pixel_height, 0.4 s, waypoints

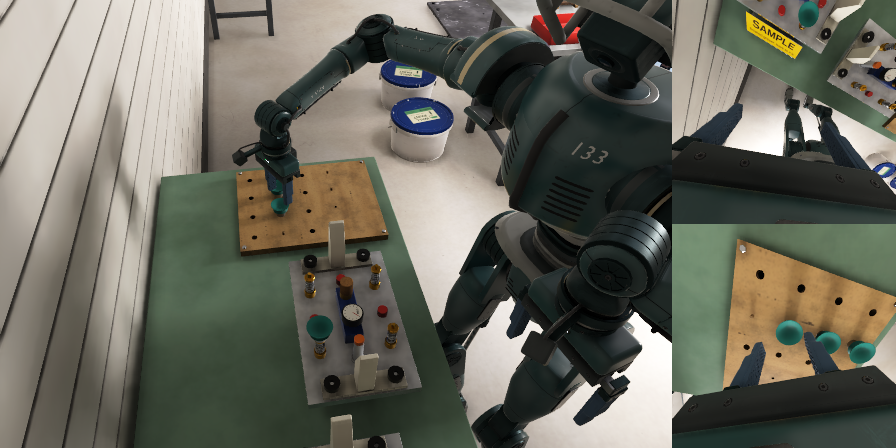R -121 820 904, 0 100 1, -64 0 77, 55. L 260 549 300, 0 100 0, -41 0 91, 110. Base. Camera 902, 1 72 70, 100 -2 0

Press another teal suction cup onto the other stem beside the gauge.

R279198052 L548368353 B500500500
